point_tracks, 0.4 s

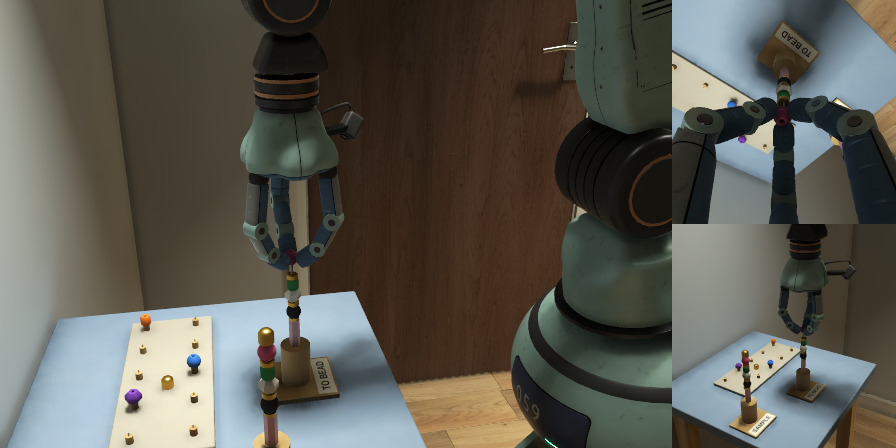R -45 28 660, 0 92 38, 30 36 -88, 11, tips 0 -14 146, 11 6 146, -12 6 146. Camera 434, 0 -93 -38
0: (287.1, 135.8, 0.614)
1: (287.0, 245.1, 0.673)
2: (294.1, 257.2, 0.646)
3: (0.000, -0.014, 0.146)
4: (0.011, 0.006, 0.146)
5: (-0.012, 0.006, 0.146)

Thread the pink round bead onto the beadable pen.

0: (287.8, 147.3, 0.617)
1: (287.4, 254.5, 0.678)
2: (295.1, 268.1, 0.648)
3: (0.000, -0.017, 0.146)
4: (0.013, 0.008, 0.146)
5: (-0.014, 0.008, 0.146)
